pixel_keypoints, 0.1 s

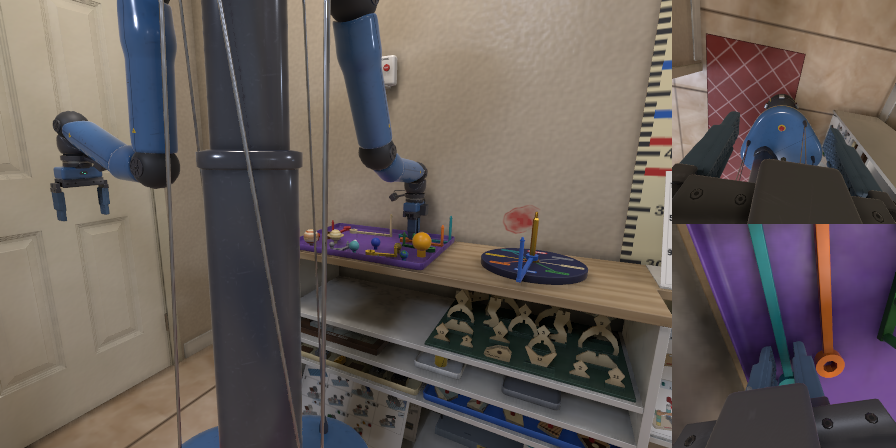R 276 41 1320, 1 98 21, -52 19 -83, 22. L -670 -30 986, -2 97 23, 52 -18 84, 94. Base. Camera 339, -1 -98 -21

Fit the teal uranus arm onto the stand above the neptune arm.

R577466500577515493575517507 B500500500
